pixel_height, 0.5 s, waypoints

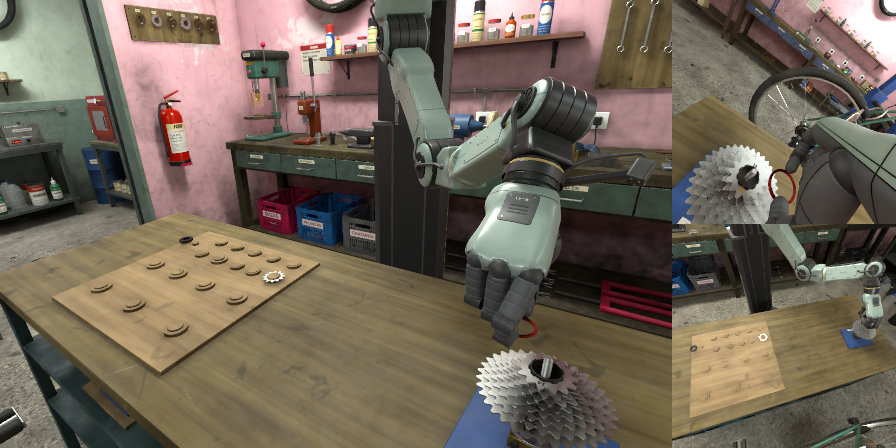R 192 280 350, -2 100 0, -64 -2 -77, 20, tips 23 29 129, 23 83 130, 8 52 82, -13 49 73. Base. Camera 450, -2 37 93, 100 5 0

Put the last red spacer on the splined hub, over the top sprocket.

R544353157499500500496t500502499i500496498m500500500r500500500 B500500500
